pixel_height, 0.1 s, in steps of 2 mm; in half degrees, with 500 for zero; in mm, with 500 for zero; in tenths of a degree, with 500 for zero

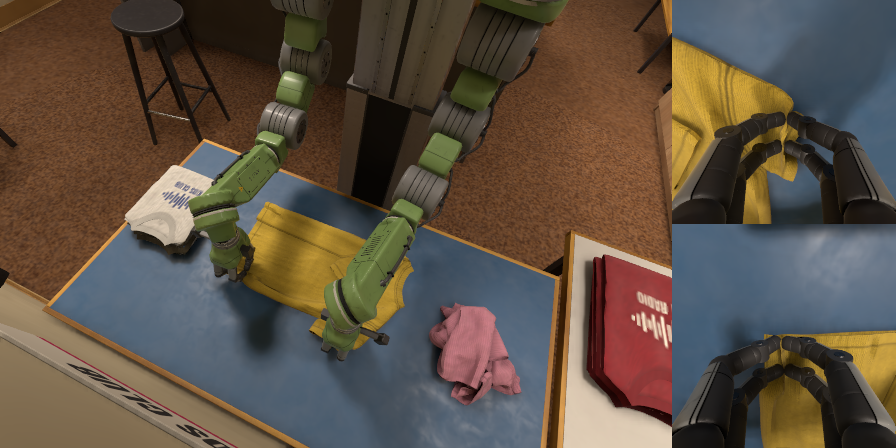R -196 782 351, -1 100 0, 35 0 94, 0, tips 19 -9 144, 18 5 142, -18 7 144, -18 -8 144. L 57 782 183, 0 100 -1, -41 0 -91, 0, tips 18 9 144, 18 -6 143, -18 -8 144, -18 8 143. Base. Camera 1615, 5 85 53, 100 -6 0

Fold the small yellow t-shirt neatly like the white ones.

R238267416501500500500t500520489i500473483m500470481r500529482 L339337416501500500501t500480488i500527483m500530482r500471482 B500500500
